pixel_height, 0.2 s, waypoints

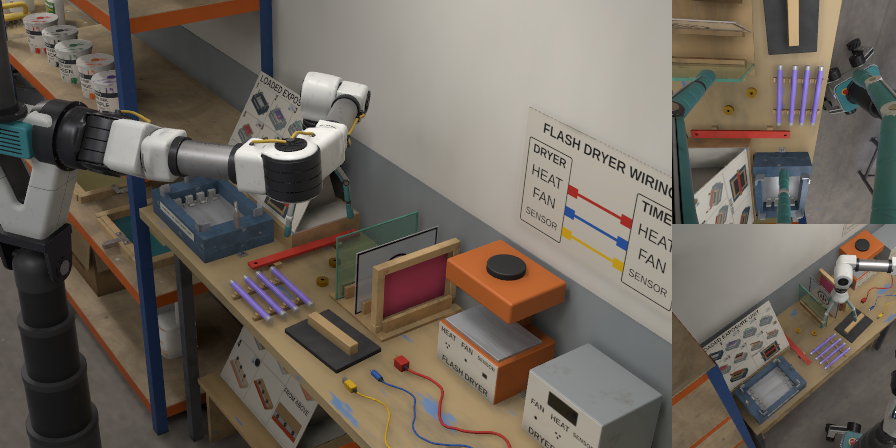R -49 1079 1899, -9 100 3, -99 -9 -10, 175, tips 0 -96 200, 83 48 200, -83 48 200. Base. Camera 1331, 1 50 86, 100 -1 0

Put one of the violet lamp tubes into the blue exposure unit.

R299213241501483498500 B500500500
